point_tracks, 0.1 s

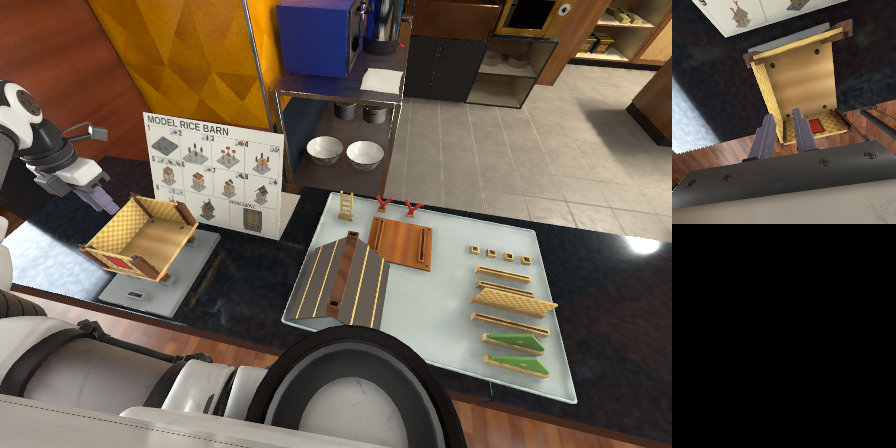R -504 -39 572, 0 62 79, 96 21 -17, 24. Base. Head 8 52. Camera 650, 0 -61 -79
0: (57.9, 161.0, 0.477)
1: (95.7, 203.1, 0.575)
2: (112.1, 207.2, 0.568)
base: (0.000, 0.000, 0.000)
head: (0.140, 0.909)

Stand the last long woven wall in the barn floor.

0: (83.4, 164.1, 0.473)
1: (117.6, 205.3, 0.572)
2: (133.3, 210.7, 0.563)
